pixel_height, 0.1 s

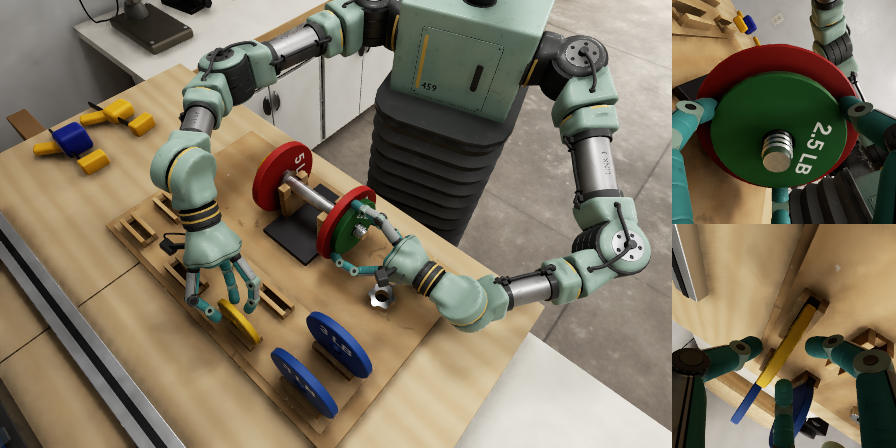R -167 640 295, 22 81 -54, 75 21 63, 45, tips 0 -31 146, 26 15 147, -27 15 146. L 47 629 451, -74 0 67, 0 -100 0, 113, tips 0 60 147, 56 -39 146, -55 -37 146. Base. Camera 738, 1 81 59, 100 -1 0

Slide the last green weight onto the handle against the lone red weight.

R241316072500500500491t500503500i496497500m504498500 L349220112500500500485t500474498i459530494m540529494 B500500500
